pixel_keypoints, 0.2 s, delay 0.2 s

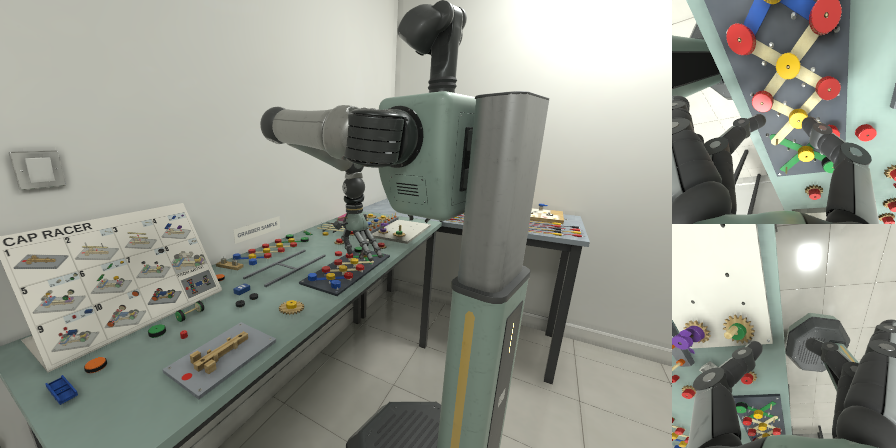R 369 -27 1375, 0 96 27, 83 15 -53, 51, tips 0 -35 145, 23 100 131, 0 33 147, -23 102 129. L 69 101 1108, 4 97 24, -63 -17 76, 42, tips 0 30 145, 23 -100 131, 0 -29 147, -23 -99 132. Base. Camera 460, -1 -96 -27

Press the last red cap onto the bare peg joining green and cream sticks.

R584450500573488503590491498t500500499i500502498m500500500r500499501 L505481584506522589504531573t500501500i500498499m500500500r500497497 B500500500
